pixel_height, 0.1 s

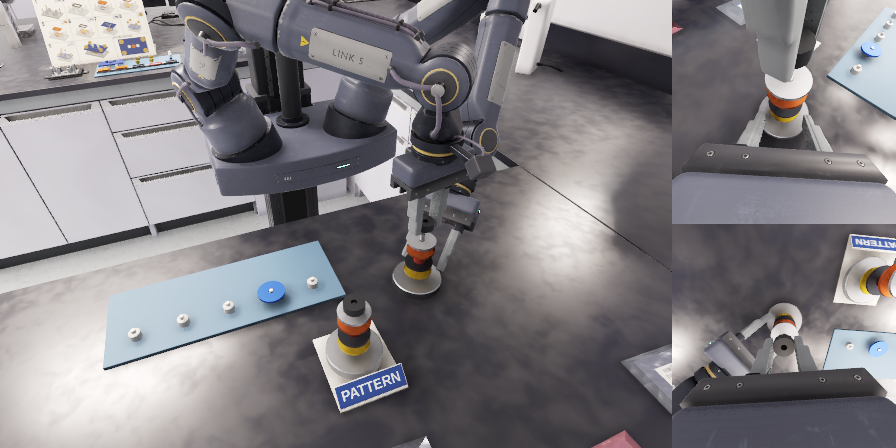R 127 393 490, 0 100 0, -87 0 -50, 29. L 140 490 512, -41 67 -62, -83 0 56, 53. Base. Camera 528, -2 63 78, 100 3 0

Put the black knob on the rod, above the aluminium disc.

R424223131500500500491 L424256038500500500500 B500500500
